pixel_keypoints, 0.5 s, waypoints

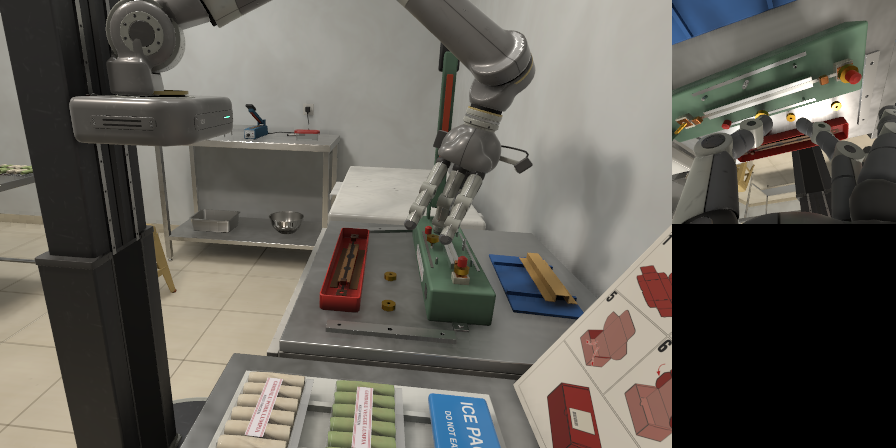R 203 -8 776, -25 90 36, -47 21 -86, 31, tips 0 -28 176, 30 121 160, 0 27 178, -30 122 159. Base. Camera 366, 3 -95 -32

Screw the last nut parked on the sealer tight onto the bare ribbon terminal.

R626408551603487555594496554t500499500i500503497m500500500r500503498
